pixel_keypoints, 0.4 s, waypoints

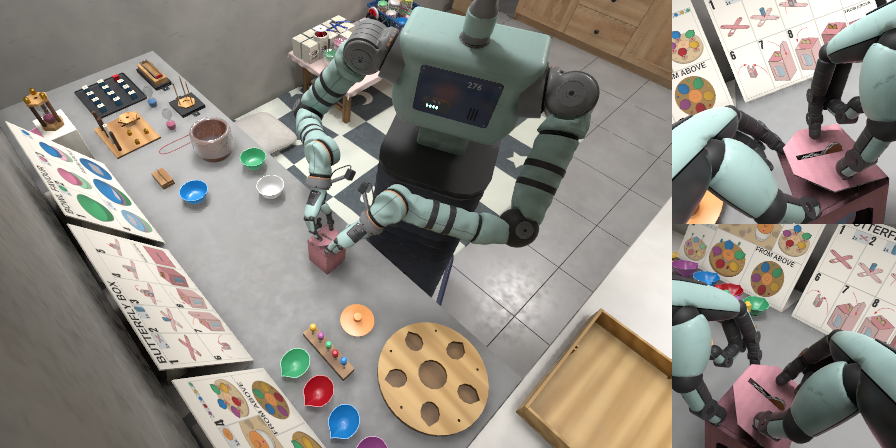R -28 21 1062, 34 77 53, -65 60 -46, 18, tips 13 18 105, 13 61 106, 5 36 63. L -1 52 1057, -37 28 88, 65 -60 46, 32, tips 13 -9 104, 13 -70 106, 5 -37 63. Base. Camera 992, 2 -59 -81

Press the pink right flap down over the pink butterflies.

R472460507492510505484521509t500500500i500500500m500500500 L517511502504521500493537504t500494500i500503500m500500499
